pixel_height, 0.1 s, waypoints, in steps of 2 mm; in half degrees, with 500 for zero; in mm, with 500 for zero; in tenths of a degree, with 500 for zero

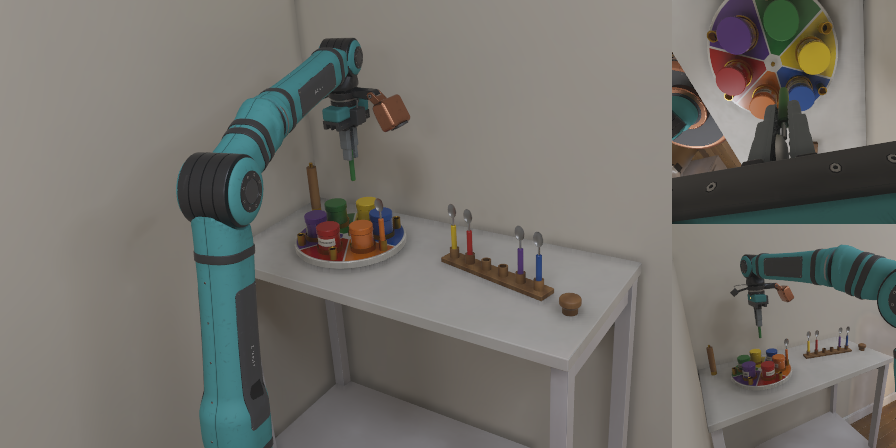R -31 604 1677, 0 100 0, 64 0 76, 10. Base. Camera 1690, -5 42 91, 99 11 0

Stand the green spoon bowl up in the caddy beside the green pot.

R324159529501499501490
